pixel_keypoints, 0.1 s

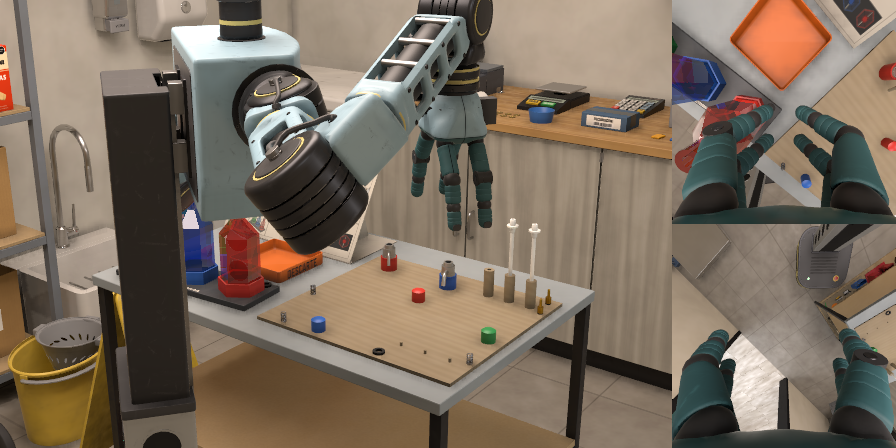R 136 -28 1144, 1 94 33, -25 -32 92, 112, tips 19 -66 131, 19 66 131, -19 66 131, -19 -66 131. L -122 -28 2057, -1 85 52, 100 -3 7, 22, tips 18 19 131, 19 -19 131, -19 -19 131, -19 19 131. Base. Camera 839, -1 -94 -33

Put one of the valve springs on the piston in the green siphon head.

R615317500i500500500m500500500r500500500 L458443498471518496448519495t500500501i500499500m500500500r500500500 B500500500
